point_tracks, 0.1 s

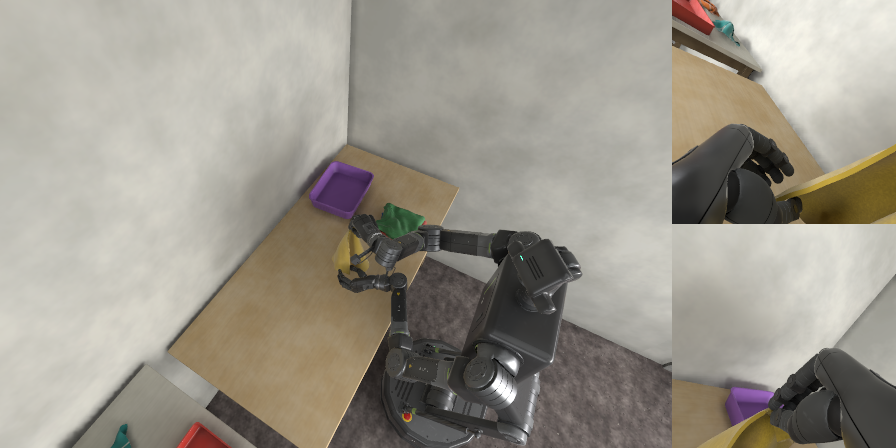R 63 16 1277, -26 8 96, -36 -93 -2, 0, tips 15 40 125, 23 52 126, 4 53 127, -13 47 122, -28 49 109. L 34 186 1411, -64 -46 61, 75 -53 40, 22, tips 15 -28 124, 21 -65 126, 4 -66 126, -12 -66 122, -27 -68 109. Base. Camera 1383, 0 -60 -80
0: (363.2, 224.8, 1.161)
1: (353.2, 229.8, 1.277)
2: (351.2, 224.7, 1.277)
3: (0.015, 0.040, 0.125)
4: (0.023, 0.052, 0.126)
5: (0.004, 0.053, 0.127)
6: (-0.013, 0.047, 0.122)
7: (-0.028, 0.049, 0.109)
10: (364.1, 285.8, 1.338)
11: (347.4, 266.0, 1.420)
12: (339.6, 272.0, 1.403)
13: (0.015, -0.028, 0.124)
14: (0.021, -0.065, 0.126)
15: (0.004, -0.066, 0.126)
16: (-0.012, -0.066, 0.122)
17: (-0.027, -0.068, 0.109)
base: (0.000, 0.000, 0.000)

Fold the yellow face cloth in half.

0: (363.3, 224.7, 1.161)
1: (353.2, 229.8, 1.277)
2: (351.3, 224.7, 1.277)
3: (0.019, 0.075, 0.108)
4: (0.018, 0.031, 0.116)
5: (0.005, 0.041, 0.121)
7: (-0.028, 0.048, 0.109)
10: (364.2, 285.5, 1.339)
11: (346.7, 266.3, 1.419)
12: (340.4, 271.2, 1.405)
13: (0.015, -0.033, 0.124)
14: (0.021, -0.060, 0.126)
15: (0.004, -0.061, 0.126)
16: (-0.012, -0.061, 0.122)
17: (-0.027, -0.064, 0.109)
